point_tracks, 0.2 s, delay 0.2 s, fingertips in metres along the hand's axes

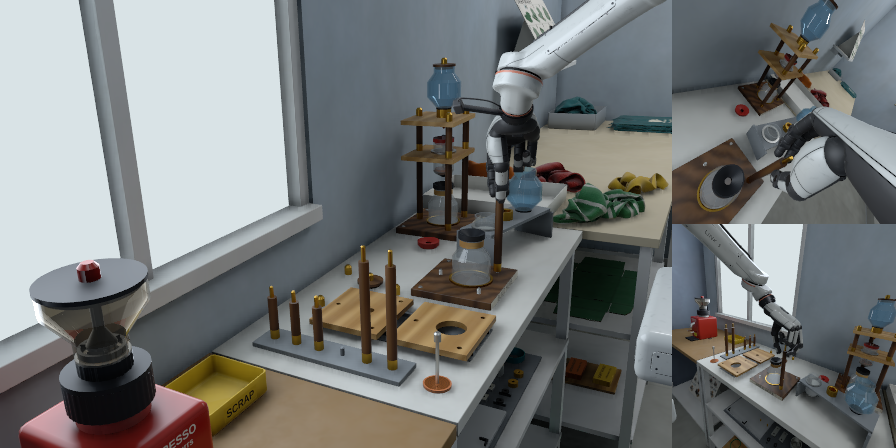R 359 -72 1390, 6 95 30, 17 -31 94, 22, tips 22 45 176, 34 89 178, 9 88 177, -14 58 93, -30 55 85. Base. Camera 593, -5 -95 -31
0: (500.3, 135.6, 1.353)
1: (499.8, 192.6, 1.370)
2: (498.5, 187.5, 1.410)
3 thumb: (0.022, 0.045, 0.176)
4 index: (0.034, 0.089, 0.178)
5 middle: (0.009, 0.088, 0.177)
6 ring: (-0.014, 0.058, 0.093)
7 little: (-0.030, 0.055, 0.085)
base: (0.000, 0.000, 0.000)

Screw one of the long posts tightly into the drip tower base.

0: (501.8, 135.2, 1.352)
1: (505.1, 192.0, 1.370)
2: (494.9, 187.4, 1.408)
3 thumb: (0.022, 0.044, 0.176)
4 index: (0.033, 0.089, 0.178)
5 middle: (0.009, 0.089, 0.177)
7 little: (-0.030, 0.055, 0.084)
